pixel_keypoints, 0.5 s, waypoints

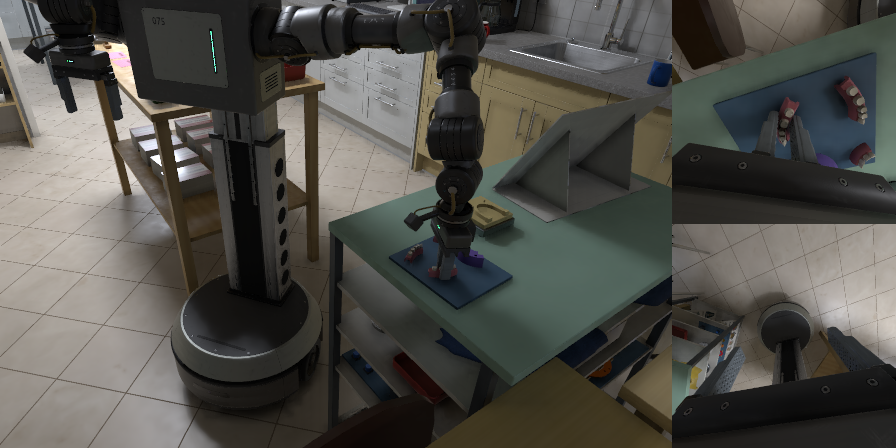R -512 -241 1008, -2 84 54, -94 -20 27, 110. L 220 94 978, -2 84 54, -8 -54 84, 17. Camera 633, 2 -84 -54

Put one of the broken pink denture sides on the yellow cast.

R243242500 L624448487611519484618532490
